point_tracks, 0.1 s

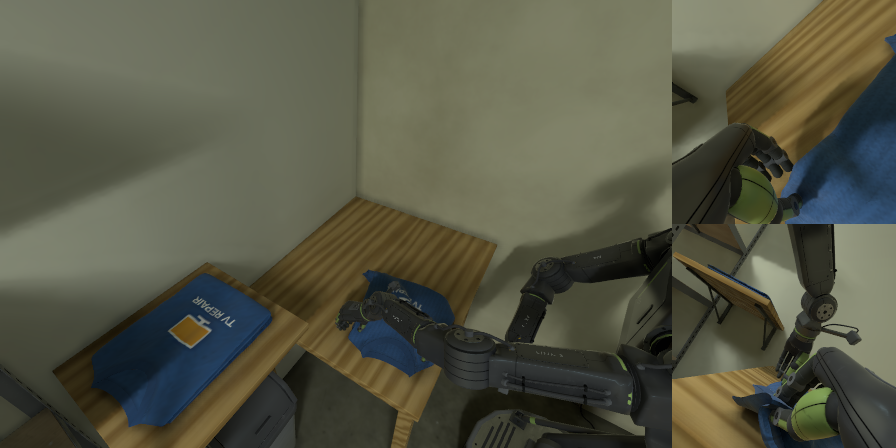R 266 395 949, -72 49 48, -65 -71 -25, 1, tips 14 37 125, 21 52 126, 4 54 126, -12 47 122, -28 49 109. L 60 332 1058, 2 80 60, 80 35 -49, 26, tips 15 -26 125, 21 -66 126, 4 -68 125, -13 -67 122, -27 -72 110. Base. Camera 1745, -2 -80 -60
0: (462.8, 344.6, 0.891)
1: (427.5, 359.4, 0.952)
2: (423.3, 355.1, 0.947)
3: (0.014, 0.037, 0.125)
4: (0.021, 0.052, 0.126)
5: (0.004, 0.054, 0.126)
6: (-0.012, 0.047, 0.122)
7: (-0.028, 0.049, 0.109)
10: (353.8, 300.3, 0.986)
11: (359.2, 327.8, 1.047)
12: (347.6, 320.7, 1.069)
13: (0.015, -0.026, 0.125)
14: (0.021, -0.066, 0.126)
15: (0.004, -0.068, 0.125)
16: (-0.013, -0.067, 0.122)
17: (-0.027, -0.072, 0.110)
base: (0.000, 0.000, 0.000)

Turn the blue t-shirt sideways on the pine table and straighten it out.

0: (462.8, 344.6, 0.891)
1: (427.4, 359.3, 0.952)
2: (423.4, 355.2, 0.947)
3: (0.018, 0.071, 0.109)
4: (0.019, 0.032, 0.117)
5: (0.005, 0.044, 0.121)
6: (-0.012, 0.048, 0.122)
7: (-0.028, 0.050, 0.109)
10: (354.4, 300.8, 0.985)
11: (358.6, 327.6, 1.048)
12: (349.4, 322.0, 1.066)
13: (0.015, -0.031, 0.125)
14: (0.021, -0.060, 0.126)
15: (0.004, -0.063, 0.125)
16: (-0.013, -0.061, 0.122)
17: (-0.027, -0.067, 0.110)
